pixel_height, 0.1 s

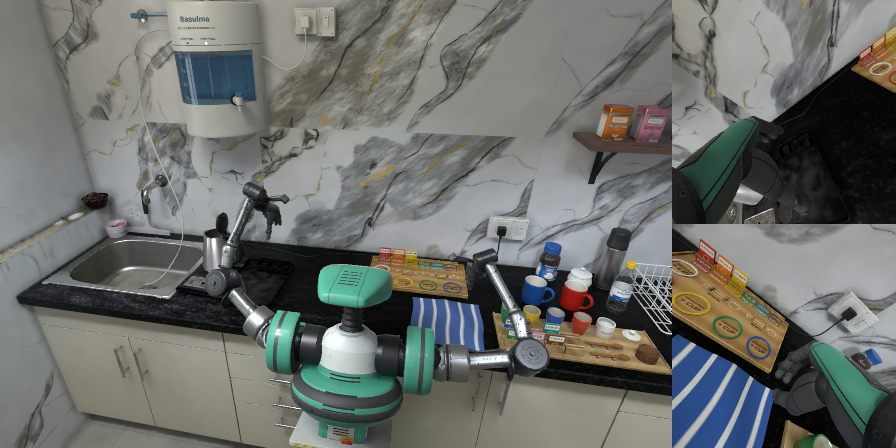R 503 887 1256, 1 100 7, 23 -7 97, 15, tips 15 32 125, 23 61 126, 7 62 126, -10 40 66, -21 39 60. L -245 702 1362, 0 100 0, -20 0 -98, 96, tips 15 12 123, 21 -106 124, 4 -106 125, -13 -107 122, -28 -104 102. Base. Camera 1010, 0 45 89, 100 1 0

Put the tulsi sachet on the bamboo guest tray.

R480291123497500501501t500500500m500500500r500500500l500500500 L273228308500500500500 B500500500
